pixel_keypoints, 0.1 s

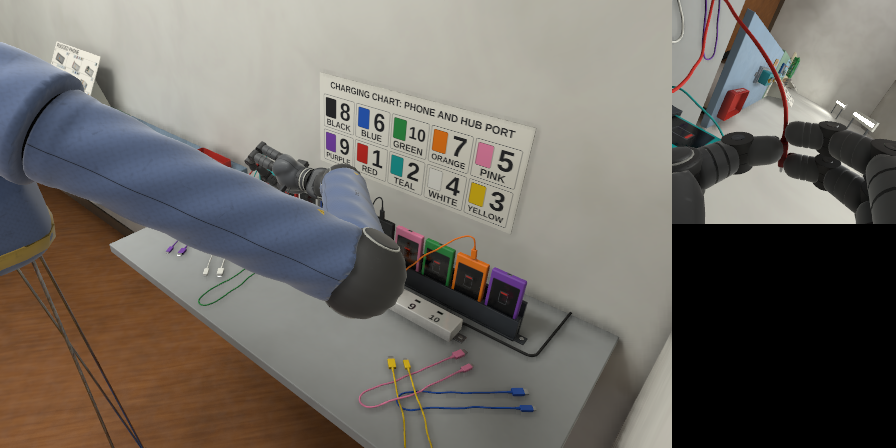R -210 -155 1303, -75 -26 61, -35 -63 -69, 0, tips 0 -12 158, 15 10 159, -15 11 160. Base. Camera 1661, 1 -84 -54

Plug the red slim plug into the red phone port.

R453419507423407502422401509t500510495i500492496m500491495 B500500500
